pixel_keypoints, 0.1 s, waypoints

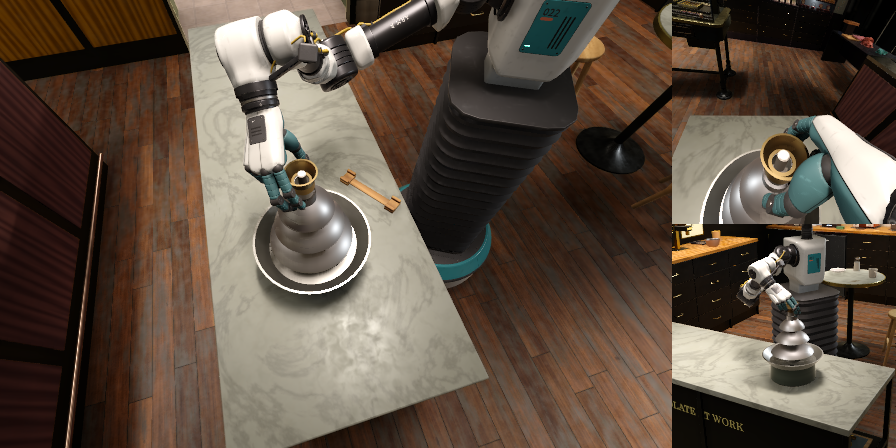R -61 -68 547, 42 53 74, -19 85 -50, 66, tips 15 6 124, 24 87 125, 6 87 125, -10 40 63, -21 39 58. Base. Camera 1537, -1 -49 -87

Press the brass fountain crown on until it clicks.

R421343444470394458456458450t500500500i500501500m500500500r500500501l500500502 B500500500
